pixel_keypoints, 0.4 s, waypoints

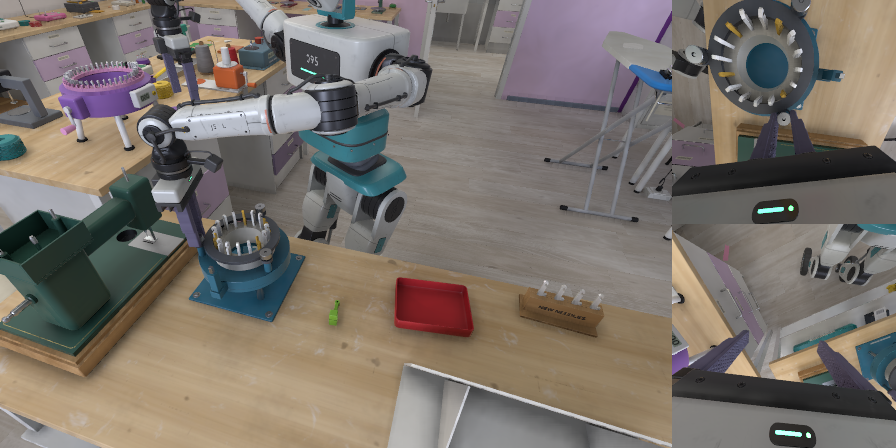R -453 -391 1056, -1 77 64, 66 49 -57, 128. L -311 28 779, -2 77 64, -1 64 -77, 22. Base. Camera 685, 2 -77 -64

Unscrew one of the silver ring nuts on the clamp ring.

R339241500 L347450502364520516359514487 B500500500
